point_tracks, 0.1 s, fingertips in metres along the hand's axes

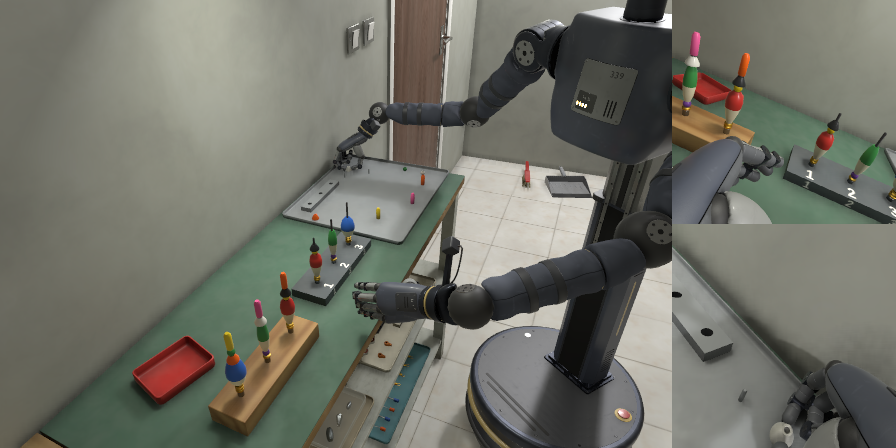R 43 -183 1682, 1 94 34, -100 0 3, 8, tips 18 30 107, 18 62 109, 6 43 70, -10 40 62, -21 39 56. L 104 128 987, -6 1 100, 100 -6 7, 96, tips 15 12 123, 21 -106 124, 4 -106 125, -12 -107 122, -28 -104 102. Base. Camera 755, -5 -84 -54
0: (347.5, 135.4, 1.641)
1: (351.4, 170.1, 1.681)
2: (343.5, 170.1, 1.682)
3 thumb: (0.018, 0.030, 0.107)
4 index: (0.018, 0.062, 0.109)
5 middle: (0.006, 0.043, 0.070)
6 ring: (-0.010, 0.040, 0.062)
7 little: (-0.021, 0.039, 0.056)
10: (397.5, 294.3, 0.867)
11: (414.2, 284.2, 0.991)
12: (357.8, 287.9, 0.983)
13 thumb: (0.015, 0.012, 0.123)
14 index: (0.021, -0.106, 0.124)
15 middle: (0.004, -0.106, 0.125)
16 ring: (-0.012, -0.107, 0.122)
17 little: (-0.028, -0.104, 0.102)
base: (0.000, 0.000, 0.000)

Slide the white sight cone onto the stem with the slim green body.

0: (347.2, 131.2, 1.631)
1: (350.6, 166.3, 1.671)
2: (343.6, 166.3, 1.672)
3 thumb: (0.018, 0.032, 0.105)
4 index: (0.019, 0.056, 0.106)
5 middle: (0.006, 0.043, 0.068)
6 ring: (-0.010, 0.041, 0.059)
7 little: (-0.021, 0.040, 0.055)
10: (397.7, 294.4, 0.867)
11: (414.4, 284.3, 0.991)
12: (358.0, 288.0, 0.983)
